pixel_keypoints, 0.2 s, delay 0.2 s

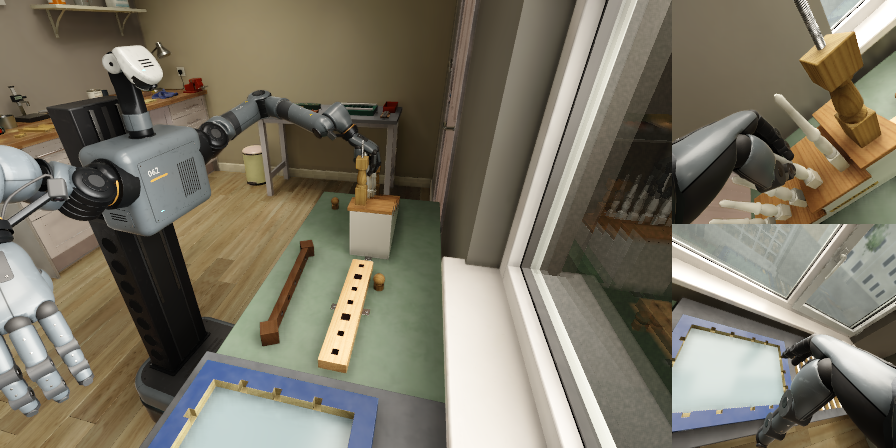R -326 148 394, 2 86 51, 71 34 -62, 96, tips 17 -13 122, 29 106 123, 6 107 125, -18 107 121. L 112 -189 1200, 8 85 52, -96 -7 26, 5, tips 17 -34 123, 24 -54 124, 6 -58 125, -14 -43 57. Base. Camera 703, -2 -86 -50

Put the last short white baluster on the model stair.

R174564501217646501237731501t500500500i500500500m500500500r500500500 L529380509528428508532428510t500492498i500503499m500507497r500500500 B500500500
